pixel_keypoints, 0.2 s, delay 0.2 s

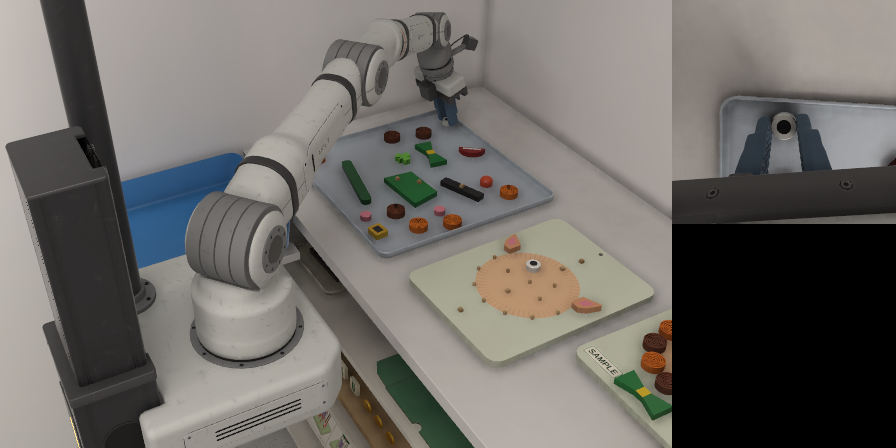R 240 -231 1926, 24 68 70, 58 47 -66, 22. Base. Camera 1808, -3 -81 -58

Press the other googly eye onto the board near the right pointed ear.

R609266468614331466620336473 B500500500
